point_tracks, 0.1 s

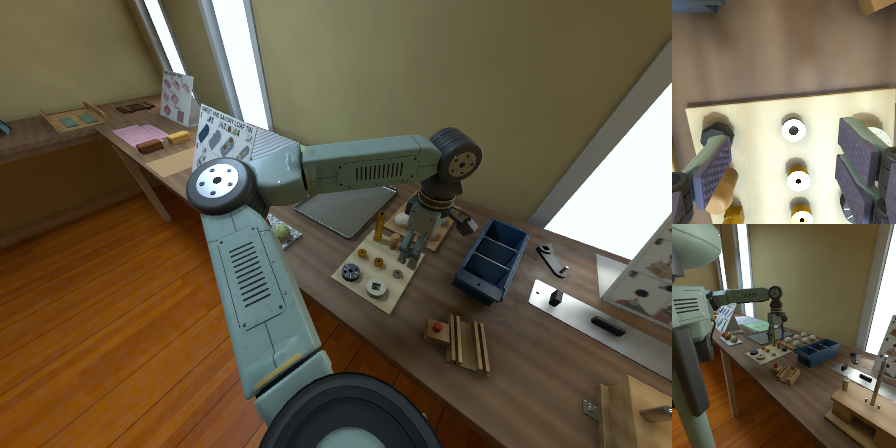R 193 64 539, 1 73 69, -68 51 -53, 70. Base. Camera 534, 0 -73 -68
0: (429.2, 211.5, 0.457)
1: (424.0, 239.3, 0.563)
2: (405.5, 260.7, 0.515)
base: (0.000, 0.000, 0.000)

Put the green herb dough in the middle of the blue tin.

0: (400.6, 211.0, 0.459)
1: (400.4, 239.2, 0.564)
2: (379.9, 260.3, 0.516)
